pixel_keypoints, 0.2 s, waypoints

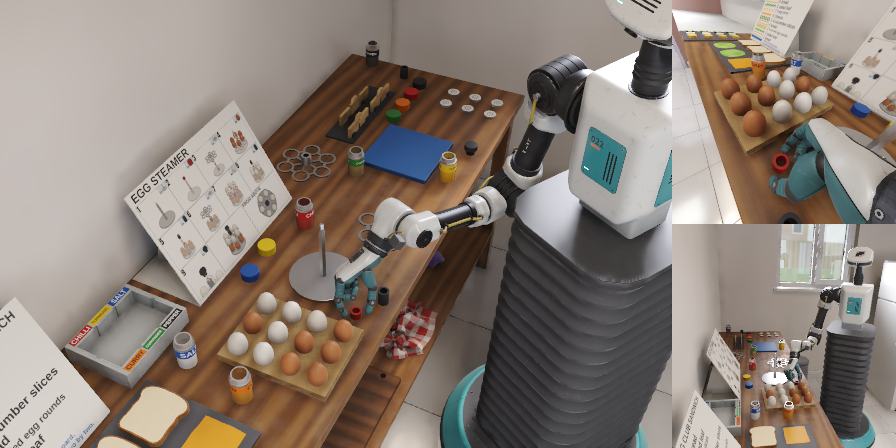R 45 190 1659, 9 97 25, -99 12 -12, 24, tips 15 20 124, 15 74 125, 6 44 74, -10 40 66, -22 39 59. Base. Camera 1268, -1 -74 -67

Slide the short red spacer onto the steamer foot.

R515549500527625500511627500t500507500i500493500m500500500r500500500l501500500 B500500500
